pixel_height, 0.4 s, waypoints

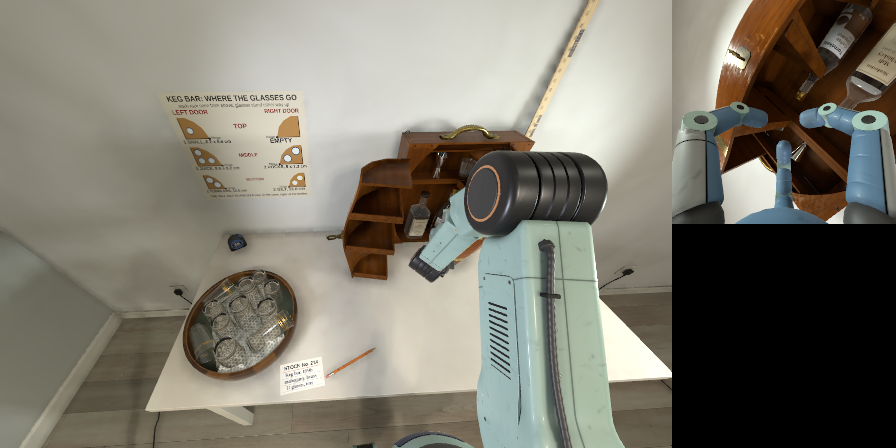R 400 514 554, 64 14 76, -77 6 63, 39, tips 0 -28 132, 24 14 132, -24 14 133. Base. Head -3 43. Camera 784, 0 68 73, 100 0 0

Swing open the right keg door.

R450203329501504508501t500500500i500500500m500500500 B500500500
